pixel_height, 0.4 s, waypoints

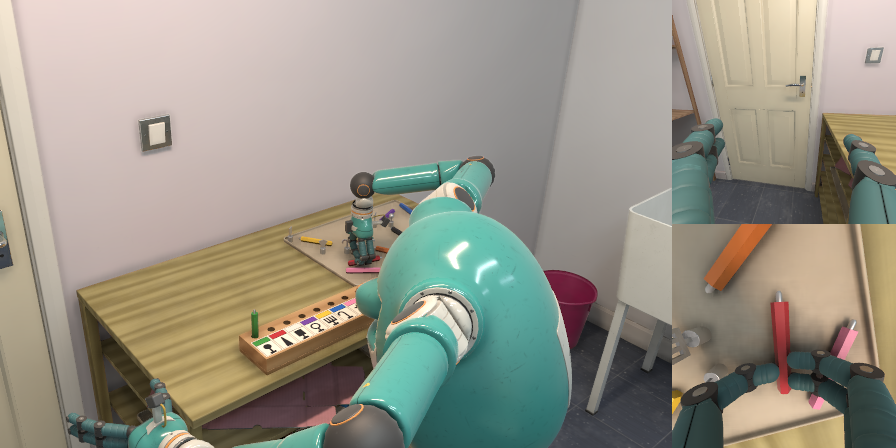R 90 965 1700, -1 100 0, 39 0 -92, 7, tips 0 -13 129, 12 11 130, -12 11 130. L -334 772 871, -74 5 67, 67 6 74, 126, tips 0 75 145, 12 -74 147, -12 -74 147. Base. Camera 977, 1 45 89, 100 -3 0

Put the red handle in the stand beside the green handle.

R362260010500500500493t500503499i500498499m500498499 L117404205
